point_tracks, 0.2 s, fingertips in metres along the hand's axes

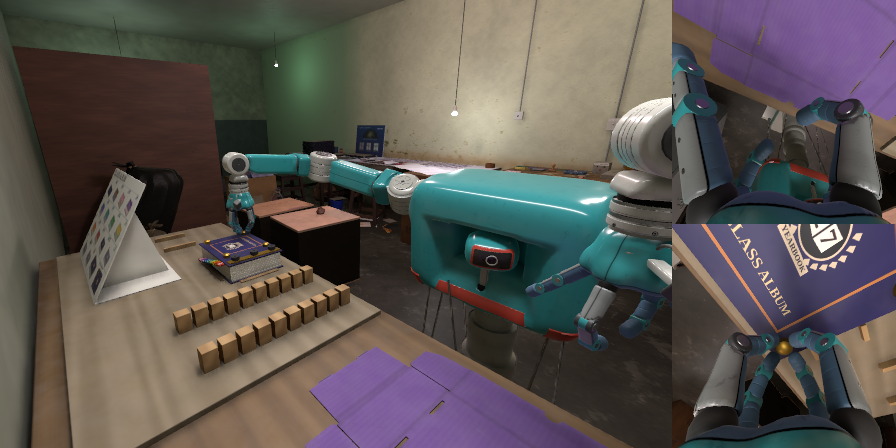R -300 19 1047, 3 95 31, -83 -15 54, 19, tips 0 -16 123, 16 0 123, 0 16 123, -16 0 123. L 299 127 347, 1 95 30, -93 12 -35, 36, tips 0 25 111, 95 0 110, 0 -25 111, -96 0 109. Base. Camera 410, -1 -95 -30
0: (238.3, 192.7, 1.010)
1: (246.8, 229.8, 1.037)
2: (238.8, 227.9, 1.057)
3 thumb: (0.000, -0.016, 0.123)
4 index: (0.016, 0.000, 0.123)
5 middle: (0.000, 0.016, 0.123)
6 ring: (-0.016, 0.000, 0.123)
10: (641.6, 235.7, 0.311)
11: (594.7, 347.1, 0.337)
12: (627.3, 334.1, 0.357)
13 thumb: (0.000, 0.025, 0.111)
14 index: (0.095, 0.000, 0.110)
15 middle: (0.000, -0.025, 0.111)
16 ring: (-0.096, 0.000, 0.109)
base: (0.000, 0.000, 0.000)

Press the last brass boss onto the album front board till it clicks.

0: (238.1, 192.9, 1.010)
1: (245.7, 229.7, 1.039)
2: (239.5, 228.3, 1.055)
3 thumb: (0.000, -0.012, 0.123)
4 index: (0.012, 0.000, 0.123)
5 middle: (0.000, 0.011, 0.123)
6 ring: (-0.011, 0.000, 0.123)
10: (641.7, 235.9, 0.311)
11: (594.8, 347.3, 0.337)
12: (627.3, 334.3, 0.357)
14 index: (0.097, 0.000, 0.108)
